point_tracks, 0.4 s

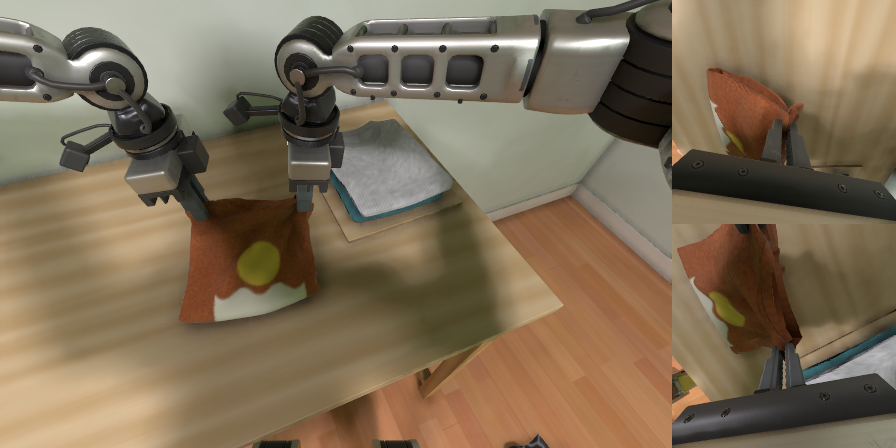R -48 -35 488, -12 62 77, -10 -78 62, 6. L -197 -23 479, 12 60 79, -10 -78 61, 8. Base. Head 0 52. Camera 1262, 0 -62 -79
0: (307.1, 131.6, 0.395)
1: (303.2, 205.8, 0.480)
2: (302.5, 192.9, 0.496)
10: (154.8, 142.1, 0.385)
11: (201.6, 200.3, 0.488)
12: (198.6, 214.8, 0.471)
base: (0.000, 0.000, 0.000)
head: (-0.001, 0.906)

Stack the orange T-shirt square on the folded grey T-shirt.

0: (309.5, 146.1, 0.450)
1: (305.0, 209.3, 0.536)
2: (304.5, 198.6, 0.550)
10: (174.3, 155.3, 0.439)
11: (213.0, 206.7, 0.541)
12: (211.1, 217.0, 0.527)
